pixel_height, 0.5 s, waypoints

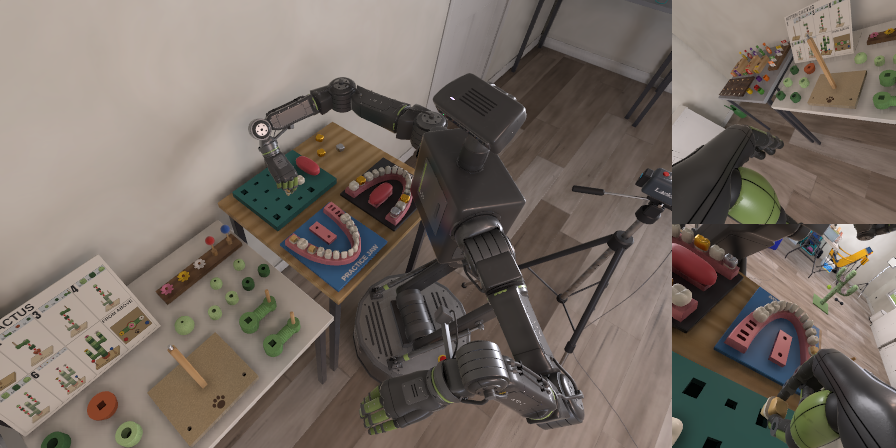R -150 1010 927, 0 100 1, 66 1 -75, 8, tips 15 31 124, 15 62 125, 7 45 63, -10 43 57, -21 41 51. L 121 798 186, 0 100 0, 98 0 18, 96, tips 15 12 123, 21 -106 124, 4 -106 125, -13 -107 122, -28 -104 102. Base. Camera 1124, 1 80 61, 100 -1 0

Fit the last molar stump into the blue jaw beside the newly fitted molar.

R308191114500428500492t500507498i501494498m500500500r500500500l501500501 L395401327500500500500 B500500500
